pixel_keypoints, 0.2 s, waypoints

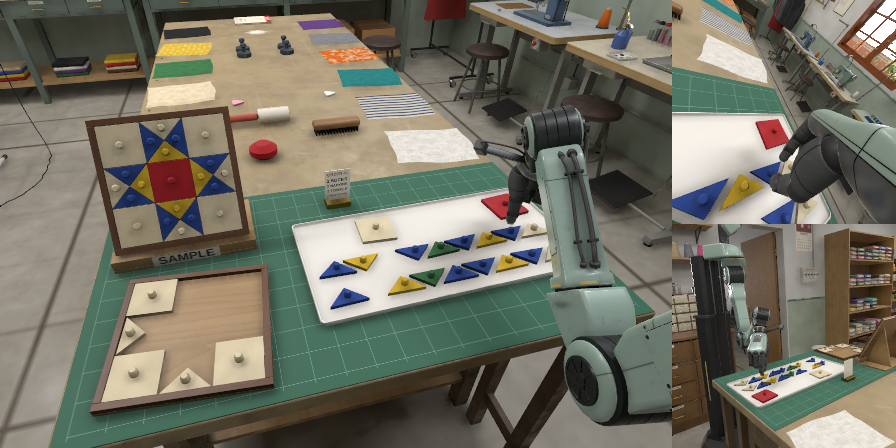R 369 -28 843, -1 78 63, 52 -53 67, 12, tips 20 35 149, 21 78 150, 8 52 89, -13 48 80. Base. Camera 583, 0 -78 -63

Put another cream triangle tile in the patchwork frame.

R713399515693480515697470513t500500500i500500500m500500500r500500500
